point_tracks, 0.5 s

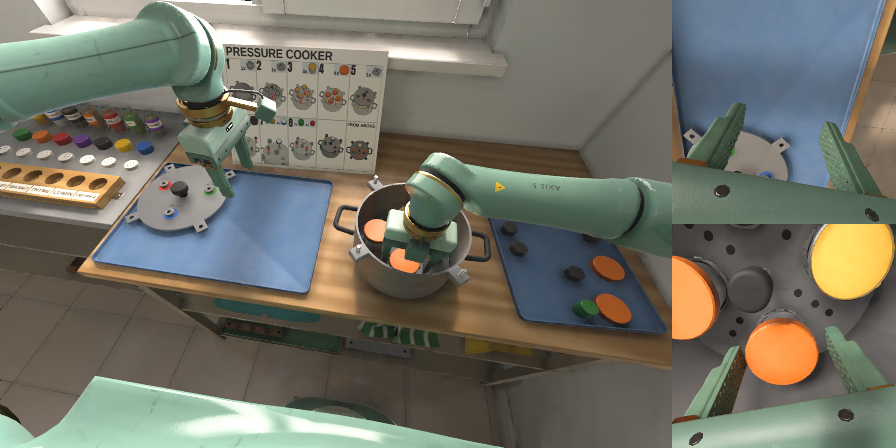R 138 73 523, -1 59 81, 97 22 -14, 71. L -182 -88 486, 1 58 81, -26 79 -56, 66. Base. Head 8 54. Camera 1316, 0 -59 -81
0: (421.5, 224.5, 0.427)
1: (381.9, 254.6, 0.530)
2: (427.9, 265.4, 0.517)
10: (210.5, 115.4, 0.388)
11: (224.5, 191.9, 0.461)
12: (246.7, 159.6, 0.510)
base: (0.000, 0.000, 0.000)
head: (0.140, 0.944)

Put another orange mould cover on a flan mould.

0: (433.9, 201.6, 0.380)
1: (387.7, 240.3, 0.482)
2: (438.6, 250.3, 0.471)
10: (210.4, 115.4, 0.387)
11: (224.3, 191.9, 0.461)
12: (246.6, 159.6, 0.509)
